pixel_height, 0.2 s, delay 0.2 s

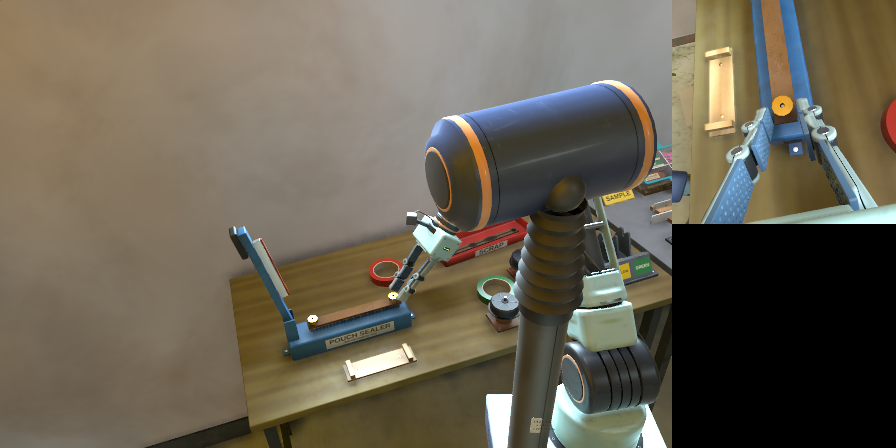R 45 863 945, -61 77 -21, -32 0 95, 29. Base. Camera 965, -8 57 82, 99 13 0

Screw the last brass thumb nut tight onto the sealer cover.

R389290101499470499500 B500500500
